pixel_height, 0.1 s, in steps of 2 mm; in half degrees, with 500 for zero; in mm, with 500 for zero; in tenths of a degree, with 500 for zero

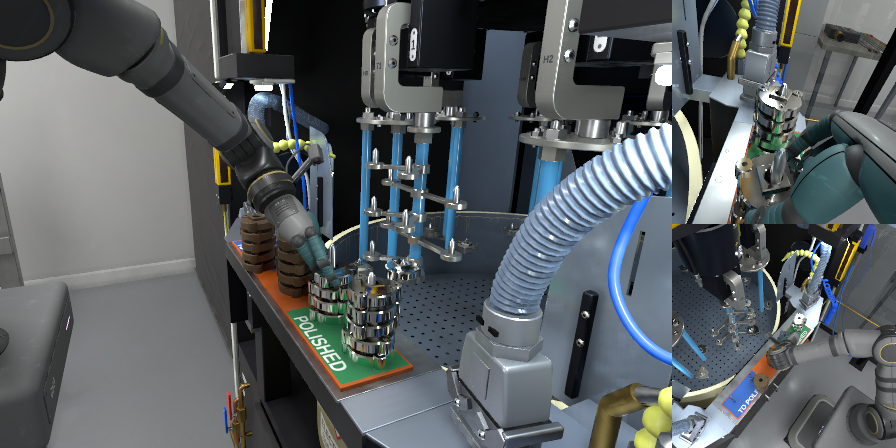R -4 219 522, 54 84 5, 10 0 -99, 33, tips 13 7 105, 13 67 105, 5 38 53. Base. Camera 1163, 0 29 96, 100 -1 0

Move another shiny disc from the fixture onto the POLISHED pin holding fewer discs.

R331265475500500500501t500499500i500502500m500499501
